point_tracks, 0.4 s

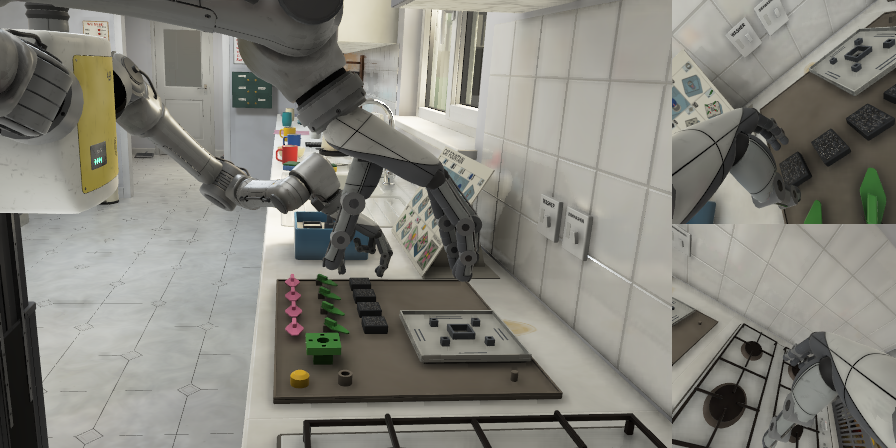R 58 33 579, -3 97 25, 100 5 -8, 104, tips 9 -10 133, 25 112 135, 6 113 135, -11 113 131. L 54 99 1309, -4 97 26, -100 -1 -9, 65, tips 12 -11 134, 26 -92 135, 7 -91 135, -11 -44 71. Base. Camera 479, 3 -97 -25
0: (401.7, 132.7, 0.549)
1: (331.1, 253.2, 0.584)
2: (458.8, 260.4, 0.575)
3: (0.009, -0.010, 0.133)
4: (0.025, 0.112, 0.135)
5: (0.006, 0.113, 0.135)
6: (-0.011, 0.113, 0.131)
10: (362.4, 215.2, 1.278)
11: (340.6, 268.0, 1.305)
12: (378.9, 268.3, 1.313)
13: (0.012, -0.011, 0.134)
14: (0.026, -0.092, 0.135)
15: (0.007, -0.091, 0.135)
16: (-0.011, -0.044, 0.071)
base: (0.000, 0.000, 0.000)

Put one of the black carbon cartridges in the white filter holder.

0: (402.0, 133.2, 0.548)
1: (331.3, 253.7, 0.584)
2: (459.0, 260.9, 0.574)
5: (0.007, 0.113, 0.135)
10: (362.1, 219.1, 1.282)
11: (343.5, 271.7, 1.310)
12: (375.4, 271.9, 1.316)
13: (0.014, -0.019, 0.134)
14: (0.026, -0.084, 0.135)
15: (0.007, -0.085, 0.135)
